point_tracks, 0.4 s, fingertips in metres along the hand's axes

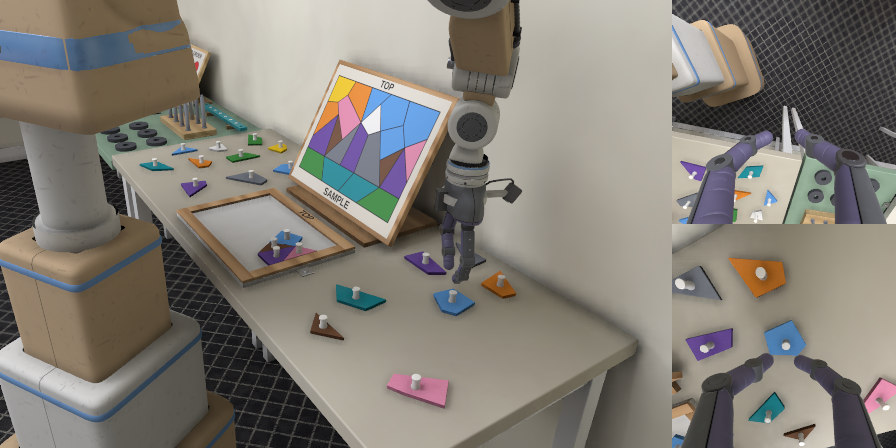R 182 68 896, -3 89 45, 14 45 -88, 23, tips 0 -20 146, 0 19 146. L -655 -258 1268, -2 89 45, -74 -32 59, 25, tips 0 21 146, 0 -21 146. Base. Camera 528, 2 -89 -45
0: (462.5, 196.4, 0.842)
1: (448.1, 260.1, 0.915)
2: (457.0, 274.6, 0.877)
3 thumb: (0.000, -0.020, 0.146)
4 index: (0.000, 0.019, 0.146)
10: (23.6, 48.5, 1.214)
11: (31.1, 102.9, 1.281)
12: (40.1, 107.0, 1.254)
13 thumb: (0.000, 0.021, 0.146)
14 index: (0.000, -0.021, 0.146)
base: (0.000, 0.000, 0.000)

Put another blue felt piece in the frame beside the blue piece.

0: (463.5, 209.7, 0.848)
1: (449.6, 271.8, 0.922)
2: (458.6, 286.8, 0.883)
3 thumb: (0.000, -0.021, 0.146)
10: (23.6, 48.6, 1.213)
11: (31.0, 103.0, 1.281)
12: (40.0, 107.0, 1.254)
14 index: (0.000, -0.021, 0.147)
